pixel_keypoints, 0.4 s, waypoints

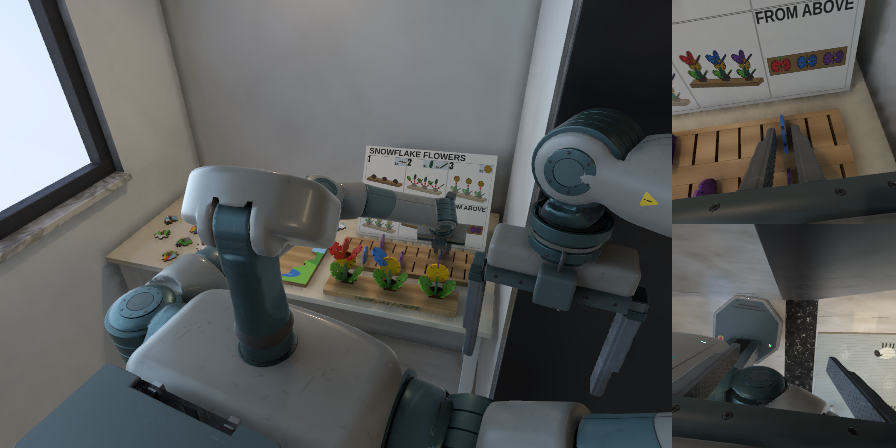R 229 160 514, 5 84 54, 89 20 -40, 128. L 322 77 1330, 22 39 90, 95 12 -28, 22. Base. Camera 845, -5 -84 -54

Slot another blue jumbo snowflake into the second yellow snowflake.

R714584500 L604516502607538504601537499
